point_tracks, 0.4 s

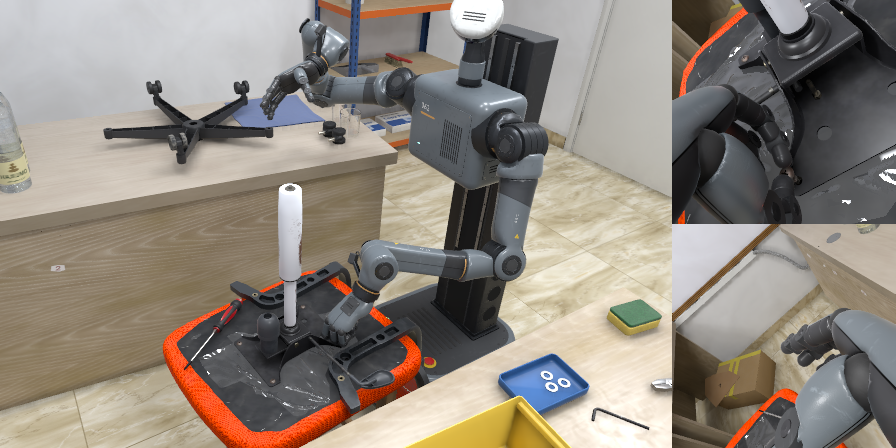R -119 -300 1348, -3 84 -54, -96 13 25, 96, tips 17 -13 122, 29 106 124, 6 107 125, -18 107 121. L 14 276 1332, 2 76 65, 76 -43 48, 0, tips 17 -34 107, 25 -55 108, 6 -44 71, -13 -40 64. Camera 1584, 3 -84 -54
0: (290.4, 67.8, 1.413)
1: (309.0, 96.9, 1.333)
2: (264.9, 105.5, 1.363)
3: (0.017, -0.013, 0.122)
4: (0.029, 0.106, 0.124)
5: (0.006, 0.107, 0.125)
6: (-0.018, 0.107, 0.121)
10: (339.9, 303.9, 1.253)
11: (343.7, 334.3, 1.337)
12: (337.5, 338.6, 1.327)
13: (0.017, -0.034, 0.107)
14: (0.025, -0.055, 0.108)
15: (0.006, -0.044, 0.071)
16: (-0.013, -0.040, 0.064)

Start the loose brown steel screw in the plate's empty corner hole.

0: (290.5, 67.7, 1.413)
1: (309.1, 96.9, 1.333)
2: (264.9, 105.5, 1.363)
10: (340.0, 305.9, 1.257)
11: (343.8, 336.1, 1.340)
12: (337.5, 340.5, 1.330)
13: (0.018, -0.035, 0.107)
14: (0.025, -0.054, 0.108)
15: (0.006, -0.044, 0.072)
